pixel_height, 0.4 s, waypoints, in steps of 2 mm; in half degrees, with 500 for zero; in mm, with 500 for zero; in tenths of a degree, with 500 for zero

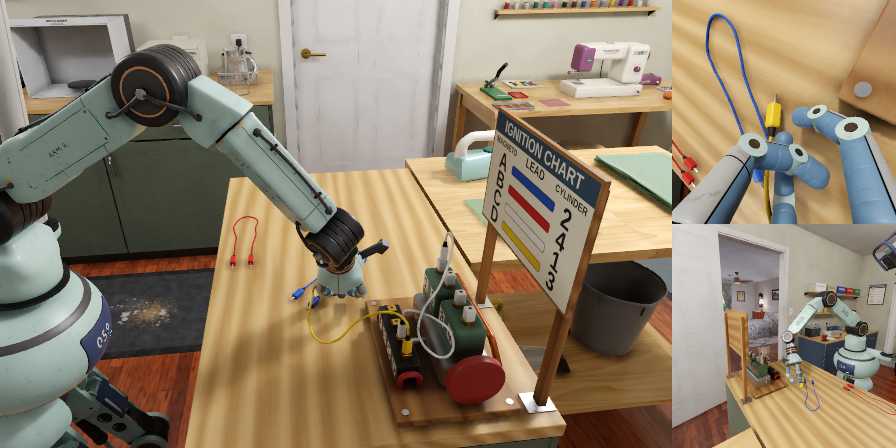R 11 618 819, 6 82 56, -7 57 -82, 26, tips 0 28 103, 15 8 146, -15 9 146. Base. Camera 1514, 0 50 87, 100 1 0

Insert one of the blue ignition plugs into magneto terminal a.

R336273463505542494501t500500500i500500500m500500500 B500500500
